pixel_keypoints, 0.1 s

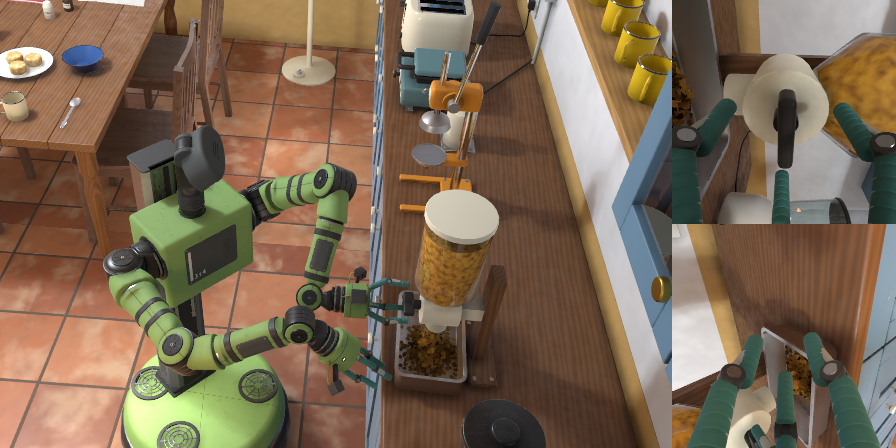R 96 334 1622, 76 54 38, -62 77 14, 41. L 166 191 1747, 100 8 0, 7 -97 -24, 87. Camera 1501, 6 -73 -69

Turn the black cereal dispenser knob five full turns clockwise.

R502685500 L518611499569585515567650484
